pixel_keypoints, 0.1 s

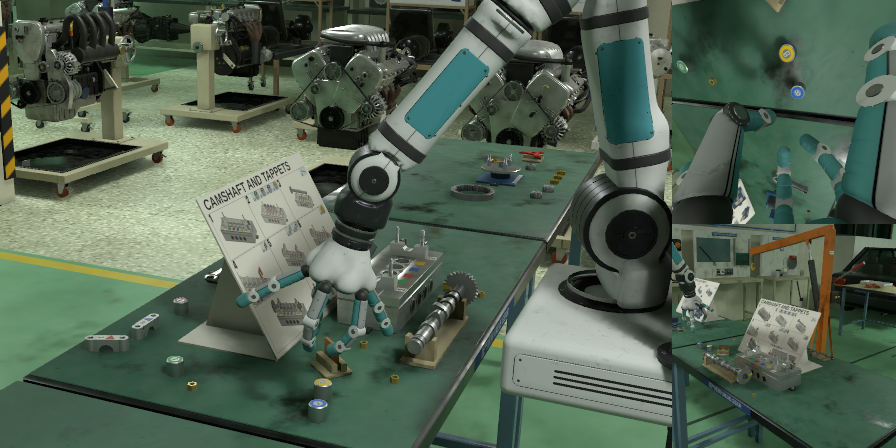R -25 161 1336, -30 91 28, 21 36 -91, 41, tips 0 -29 147, 113 -37 129, 17 23 146, -17 23 146, -113 -37 129. Base. Camera 674, 3 -96 -29

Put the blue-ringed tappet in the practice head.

R497575508478674510487705506i500500499m500500500r500500500l500500499
